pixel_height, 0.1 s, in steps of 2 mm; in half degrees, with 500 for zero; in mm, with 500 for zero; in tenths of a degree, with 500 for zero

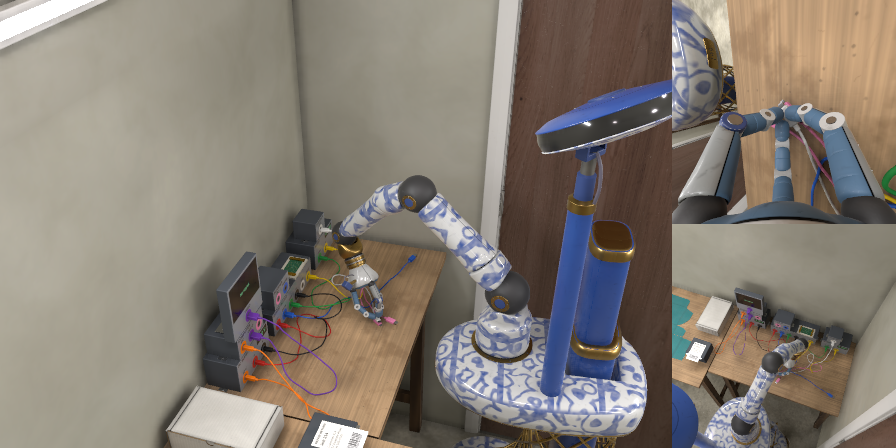R 60 1318 1570, 33 81 -49, -46 59 66, 6, tips 0 -9 144, 9 5 145, -12 4 145. Base. Camera 2189, -2 54 84, 100 4 0

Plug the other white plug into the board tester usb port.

R375313434500500500494t500500500i497499498m505500498 B500500500
